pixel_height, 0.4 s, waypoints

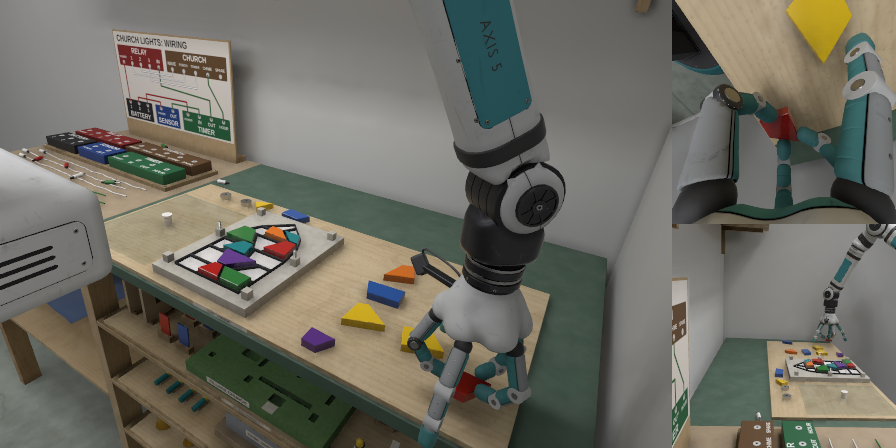R 177 389 371, 0 100 -1, 94 0 -33, 34, tips 0 -26 132, 96 -31 142, 15 19 133, -15 20 133, -96 -31 141. Base. Camera 438, 2 44 90, 100 -5 0

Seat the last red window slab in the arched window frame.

R396321079500500500485t500502498i500500500m497499498r503496497l500500500 B500500500
